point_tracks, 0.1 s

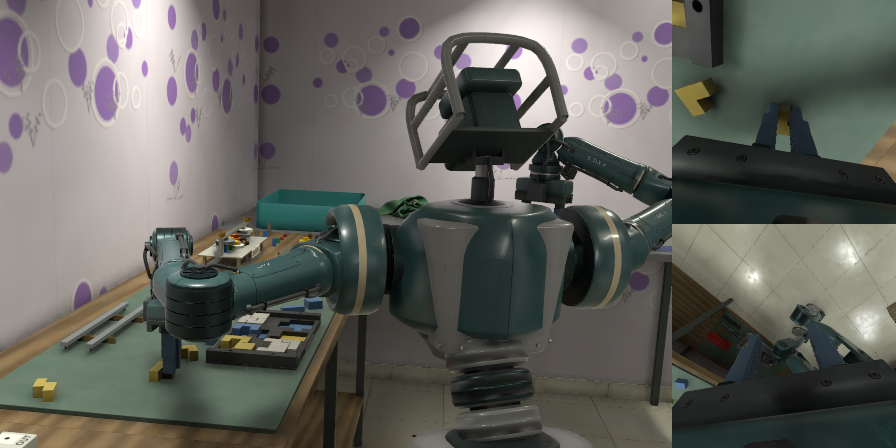R 440 24 1608, -3 99 16, 77 13 -63, 57. L -284 242 1292, -3 99 17, -13 16 -98, 15. Base. Camera 499, 3 -99 -17
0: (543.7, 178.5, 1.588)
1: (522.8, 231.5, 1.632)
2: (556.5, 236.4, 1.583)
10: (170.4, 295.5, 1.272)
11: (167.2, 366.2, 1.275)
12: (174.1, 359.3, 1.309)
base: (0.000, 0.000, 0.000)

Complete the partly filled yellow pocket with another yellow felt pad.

0: (543.7, 178.4, 1.588)
1: (522.8, 231.5, 1.632)
2: (556.6, 236.4, 1.583)
10: (170.4, 294.7, 1.271)
11: (167.6, 364.9, 1.277)
12: (173.7, 358.9, 1.306)
